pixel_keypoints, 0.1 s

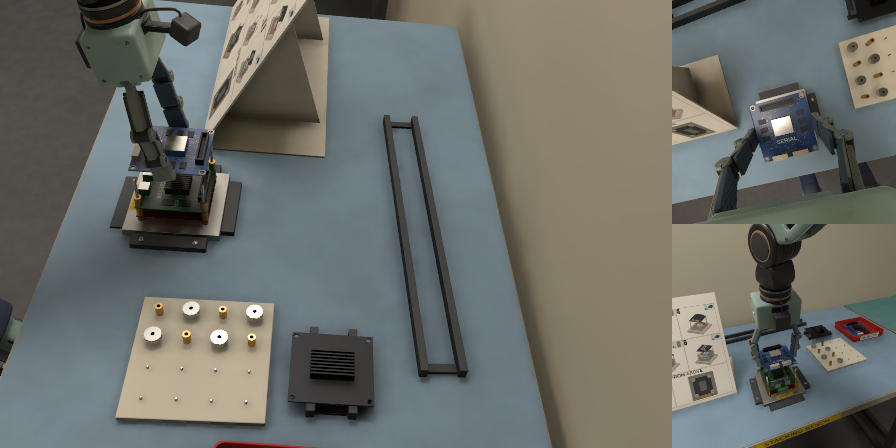R -214 -104 834, 14 68 72, -1 73 -68, 89. Base. Camera 675, 9 -68 -73

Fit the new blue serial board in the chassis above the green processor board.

R300270510340352504327424514 B500500500
